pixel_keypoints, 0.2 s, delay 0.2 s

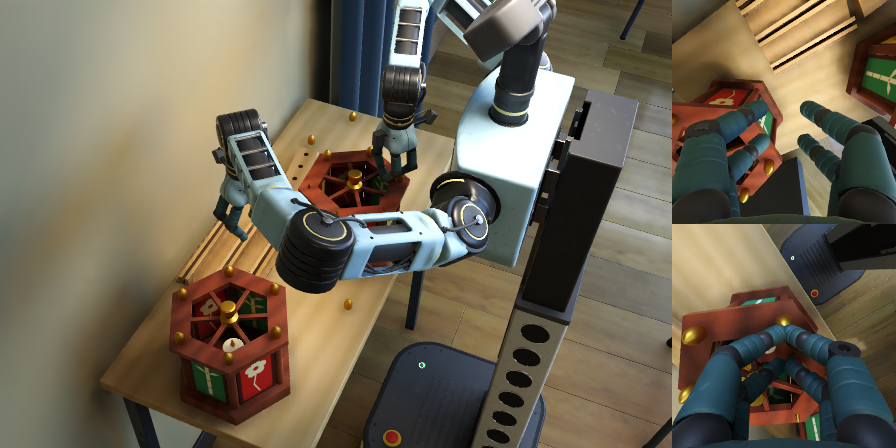R 117 -108 1579, -2 68 73, 51 64 -58, 0, tips 19 -4 130, 19 5 130, -19 6 131, -19 -6 131. L -163 -1 1423, -2 68 73, 78 -44 44, 28, tips 18 22 131, 19 -22 131, -19 -22 131, -19 22 131. Base. Camera 1285, 2 -68 -73

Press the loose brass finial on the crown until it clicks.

R560349498553412498558421498t500507498i500491497m500492496r500508496 L407427501420490500402505501t500500500i500500500m500500500r500500500 B500500500
